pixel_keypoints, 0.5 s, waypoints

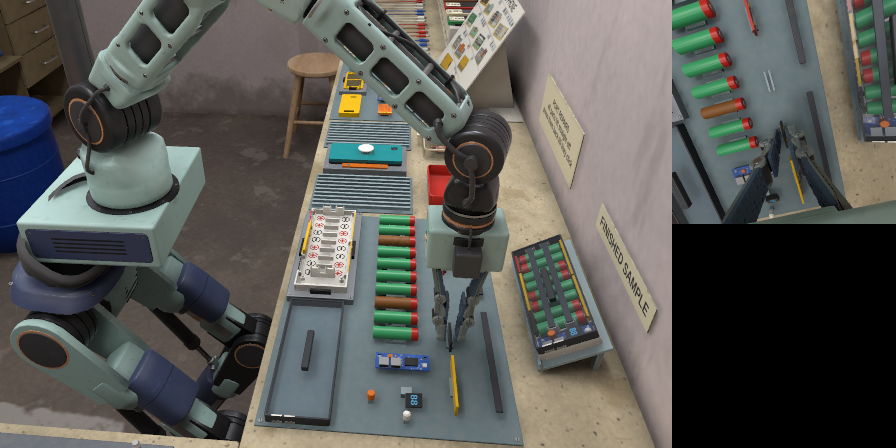R 162 142 824, 0 82 58, 100 5 -8, 14. Camera 1421, -1 -82 -57

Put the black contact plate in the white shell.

R624549500606648499621649500
